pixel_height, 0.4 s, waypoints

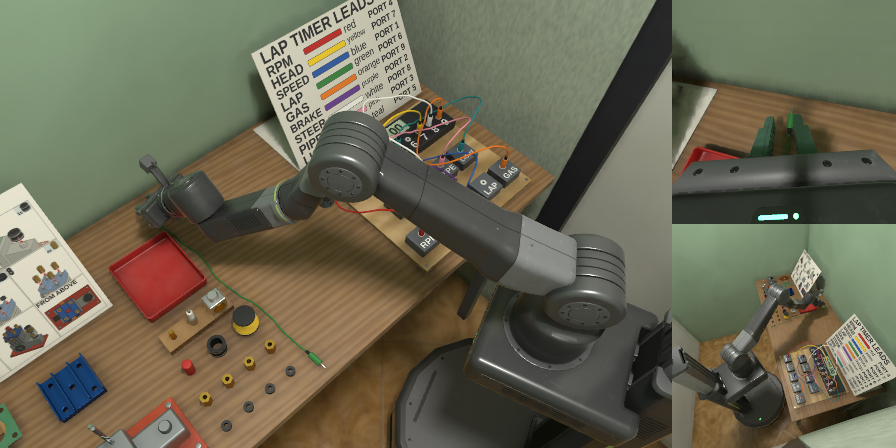R -394 968 698, -65 65 38, 50 0 86, 23. Base. Camera 1042, 1 83 56, 100 -1 0

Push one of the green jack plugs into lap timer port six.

R147205049500502501500 B500500500
